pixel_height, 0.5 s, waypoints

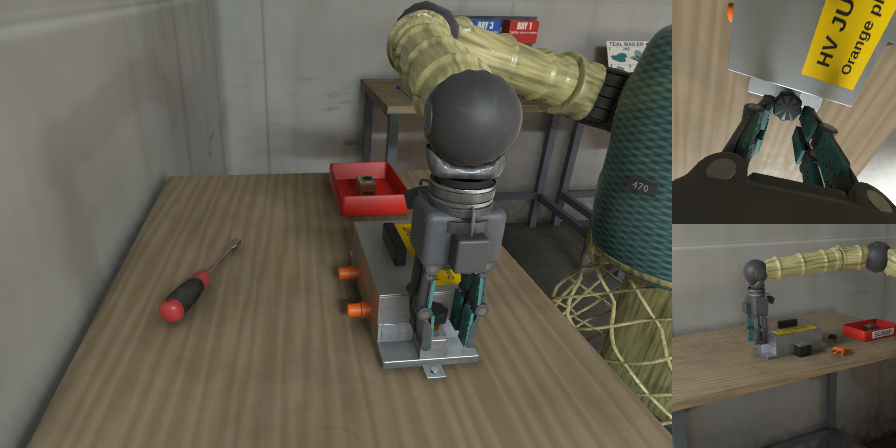R 127 337 439, 0 100 0, 99 0 12, 36. Base. Camera 409, 1 44 90, 100 -2 0

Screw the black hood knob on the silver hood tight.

R438330072500500499499 B500500501
